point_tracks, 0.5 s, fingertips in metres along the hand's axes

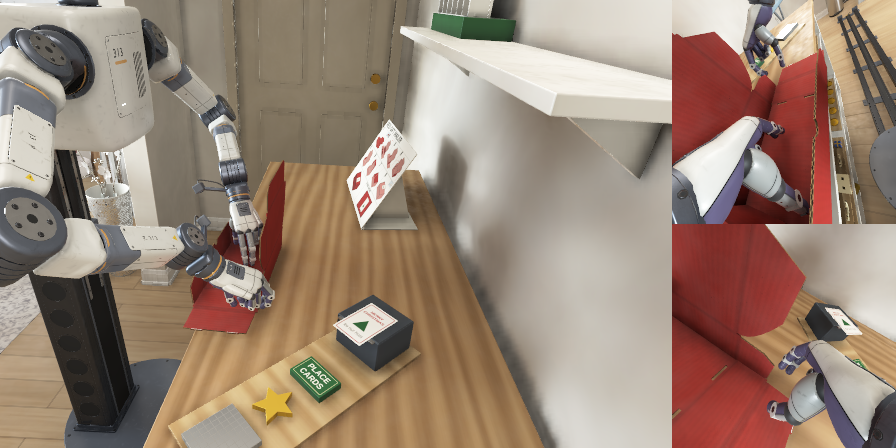R -199 176 968, -4 74 67, 100 -1 8, 49, tips 15 15 125, 24 79 125, 6 79 125, -10 40 66, -21 39 60. L -263 75 1197, -6 88 46, -47 -43 77, 96, tips 15 12 123, 24 -105 124, 6 -107 126, -10 -40 66, -21 -39 60. Camera 1485, 6 -88 -46
0: (241.8, 264.8, 0.887)
1: (231.7, 300.9, 0.965)
2: (262.8, 300.1, 0.971)
3 thumb: (0.015, 0.015, 0.125)
4 index: (0.024, 0.079, 0.125)
5 middle: (0.006, 0.079, 0.125)
6 ring: (-0.010, 0.040, 0.066)
7 little: (-0.021, 0.039, 0.060)
10: (239.4, 211.3, 1.142)
11: (235.3, 240.1, 1.242)
12: (247.8, 260.1, 1.153)
13 thumb: (0.015, 0.012, 0.123)
14 index: (0.024, -0.105, 0.124)
15 middle: (0.006, -0.107, 0.126)
16 ring: (-0.010, -0.040, 0.066)
17 little: (-0.021, -0.039, 0.060)

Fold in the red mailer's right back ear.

0: (229.8, 251.8, 0.930)
1: (224.7, 287.4, 1.011)
2: (253.8, 287.8, 1.008)
5 middle: (0.006, 0.080, 0.125)
6 ring: (-0.010, 0.040, 0.067)
10: (240.6, 217.9, 1.151)
11: (236.6, 245.9, 1.252)
12: (248.7, 266.2, 1.162)
14 index: (0.024, -0.106, 0.124)
15 middle: (0.007, -0.107, 0.126)
17 little: (-0.021, -0.039, 0.059)
